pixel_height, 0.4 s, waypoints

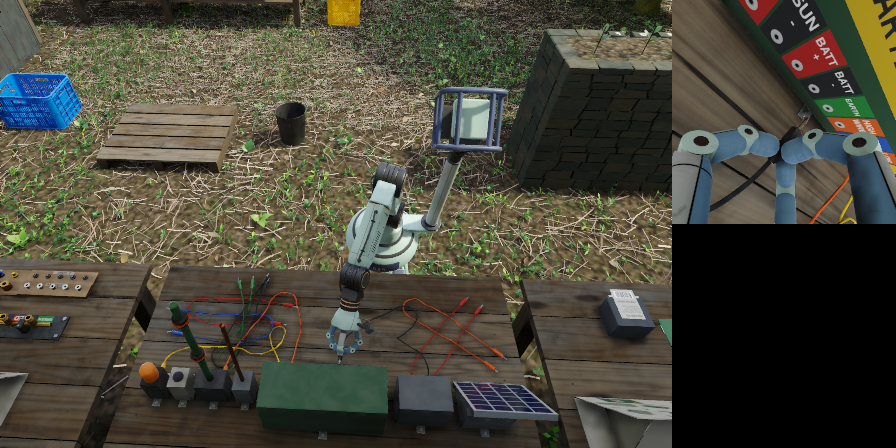R 14 1299 636, -17 75 -63, -93 -34 -15, 6, tips 0 -13 132, 6 3 127, -11 8 133. Base. Camera 1359, 0 74 67, 100 0 0

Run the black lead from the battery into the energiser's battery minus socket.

R338366043497485501494t500506496i502501504m507493493 B500500500
